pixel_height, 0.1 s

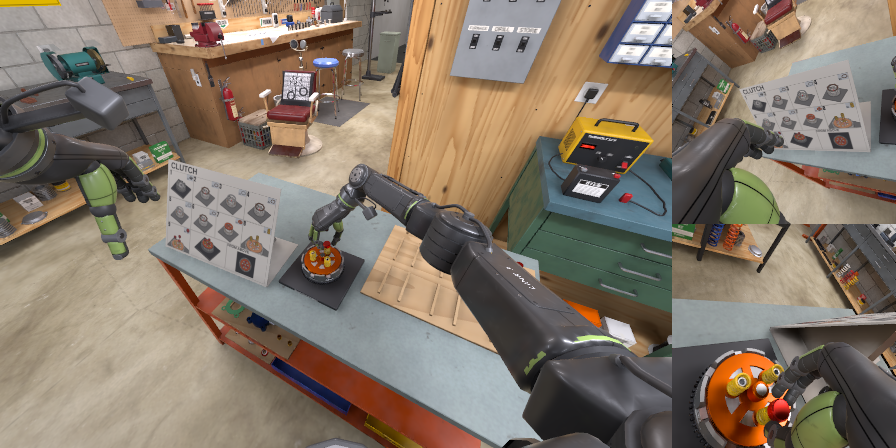R -24 546 513, 0 100 0, -97 0 -24, 22, tips 15 28 124, 23 66 125, 6 66 125, -10 40 66, -21 39 59. L -277 231 263, 1 100 0, 22 0 -97, 96, tips 15 12 123, 21 -106 124, 4 -106 125, -13 -107 122, -28 -104 102. Base. Camera 657, 0 67 74, 100 0 0

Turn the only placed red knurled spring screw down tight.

R327242111500506500492t500503500i500496500m500496500r500500500l500500500 L135218426 B500500500
